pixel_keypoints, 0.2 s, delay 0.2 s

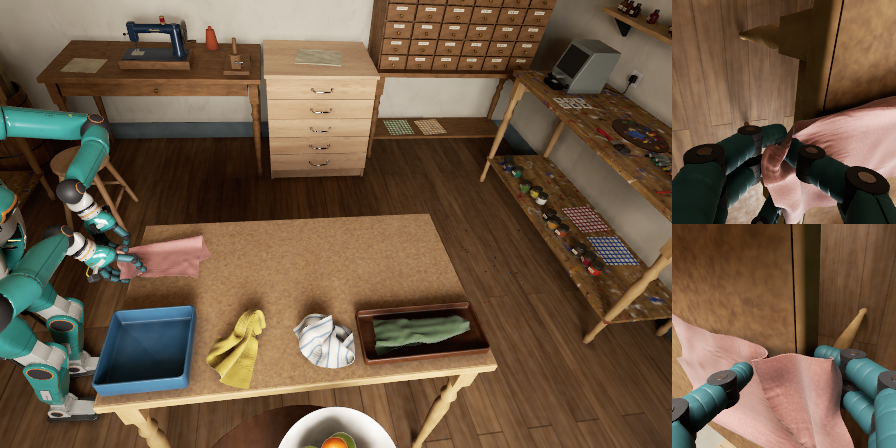R -624 149 1216, 46 48 75, -87 42 27, 48, tips 0 -33 145, 12 32 147, -12 32 147. L -684 81 1271, 32 75 58, 94 -32 -12, 0, tips 0 5 143, 12 -6 145, -12 -6 145. Base. Camera 1000, 7 -72 -69

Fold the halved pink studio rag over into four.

R264544499305564502293574497t500510498i500492498m500492498 L263494500292534500284538500t500485492i500513494m500513494 B500500500
